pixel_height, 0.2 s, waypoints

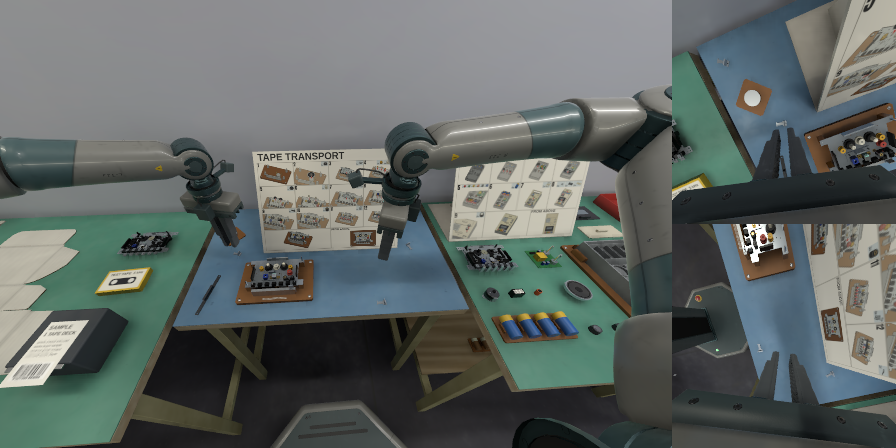R 119 429 344, 0 100 0, 31 0 95, 19. L -303 490 427, -1 100 -1, 99 0 -17, 14. Base. Camera 558, 0 70 71, 100 0 0

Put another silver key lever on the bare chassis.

R413242142500513499505 L233245046501500500500 B500500500
